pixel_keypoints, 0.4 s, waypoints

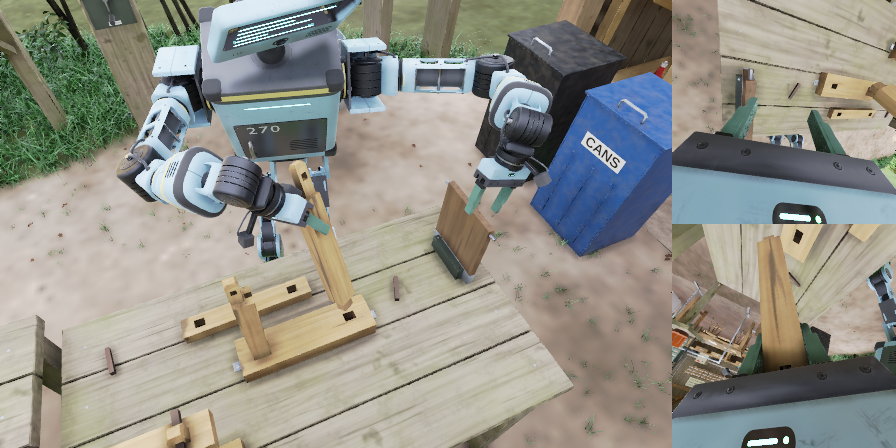R -45 5 862, 59 37 72, -72 -15 68, 45. L 347 -39 980, -23 78 59, -90 5 -42, 71. Base. Camera 1071, -1 -63 -78

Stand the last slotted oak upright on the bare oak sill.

R450497562492537566479515554 L669410499631475499660473500 B500500500
